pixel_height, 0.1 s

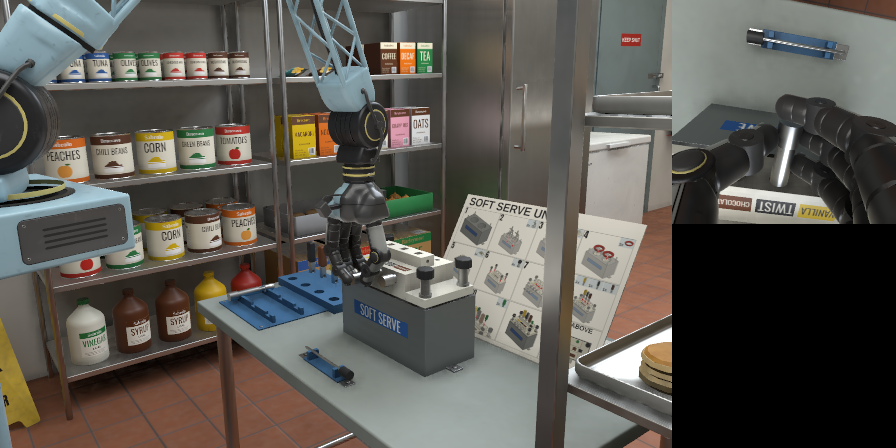R 34 352 1064, -1 100 -1, -65 0 76, 15, tips 0 -16 175, 30 2 173, 0 22 180, -30 17 178. Base. Camera 527, -1 23 97, 100 3 0

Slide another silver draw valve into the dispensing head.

R362271175500500500485t500522489i500500500m500476491r500483493 B500500500
